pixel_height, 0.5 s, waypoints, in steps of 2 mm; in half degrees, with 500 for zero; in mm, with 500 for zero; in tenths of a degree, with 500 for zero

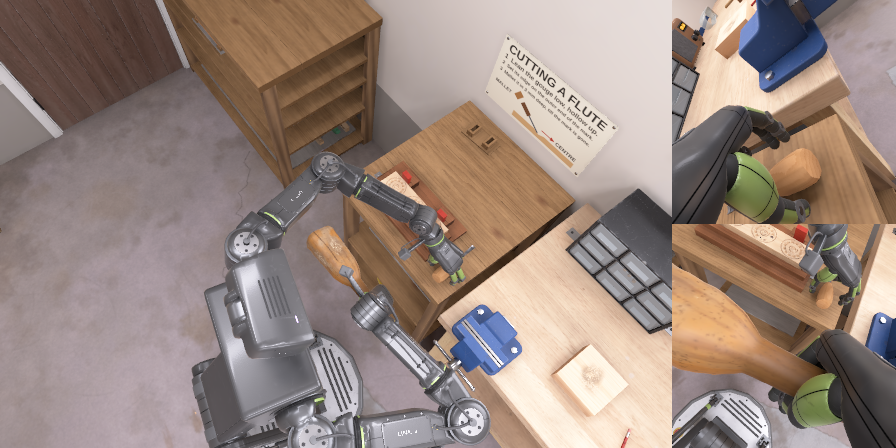R 39 1242 340, -41 91 1, 75 33 58, 0, tips 13 49 119, 20 42 122, 6 35 118, -11 44 118, -27 46 108. L 288 1389 477, 7 100 0, -73 5 68, 66, tips 14 -7 124, 24 -87 125, 6 -88 125, -10 -41 66, -22 -39 60. Base. Camera 2278, -2 91 42, 100 2 0

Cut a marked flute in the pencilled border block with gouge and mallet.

R361303519502501501500t510529483i496471478m500500499r500500500l500500500 L445265466502519504501t499501500i501500500m500500500r500500499l500500500 B500500500
